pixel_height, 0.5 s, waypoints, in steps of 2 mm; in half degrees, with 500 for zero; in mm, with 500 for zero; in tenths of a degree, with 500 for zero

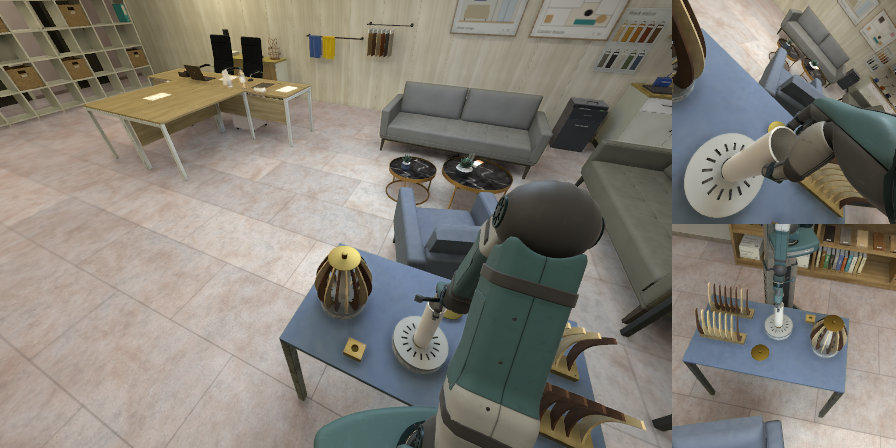R 320 751 443, -2 100 -5, 39 6 92, 34, tips 15 13 125, 15 79 125, 6 45 63. Base. Camera 1820, 0 66 75, 100 0 0

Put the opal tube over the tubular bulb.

R435307533500500500485t501520498i502481497m500500500
